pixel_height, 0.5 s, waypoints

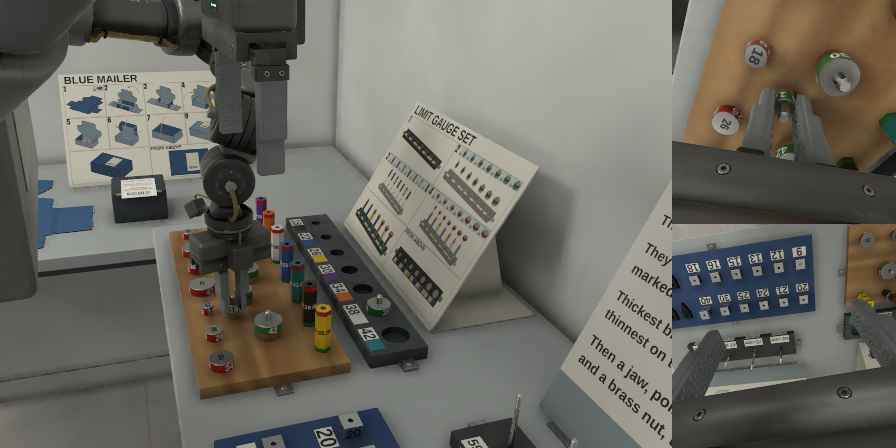R -69 154 512, 0 100 0, -40 0 92, 110. L -143 512 827, 0 100 0, 84 0 55, 17. Base. Camera 540, 1 41 91, 100 -3 0

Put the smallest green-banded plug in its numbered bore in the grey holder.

R248136386 L250242099499493500483 B500500500
